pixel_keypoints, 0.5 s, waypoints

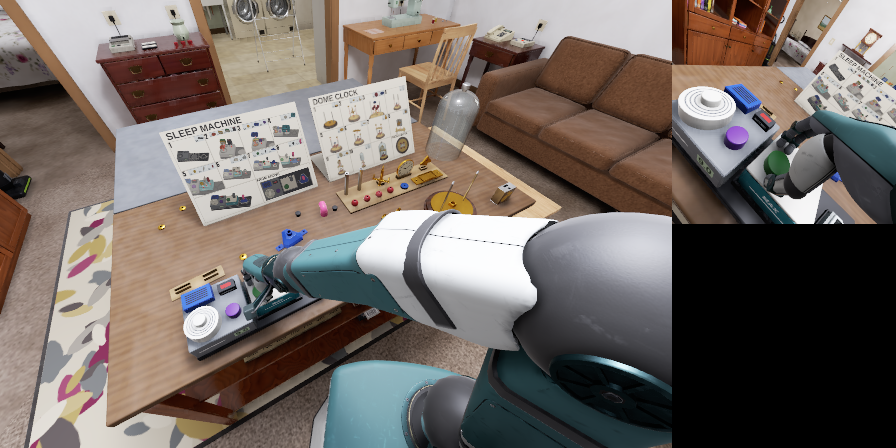R -182 154 607, -16 69 70, -65 -61 45, 43, tips 15 19 124, 24 78 126, 6 76 125. Base. Head 7 50. Camera 653, 0 -65 -76

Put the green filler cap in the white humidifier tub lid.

R419547485431610483415577491t501491501i500500500m500500500 B500500500 E501500
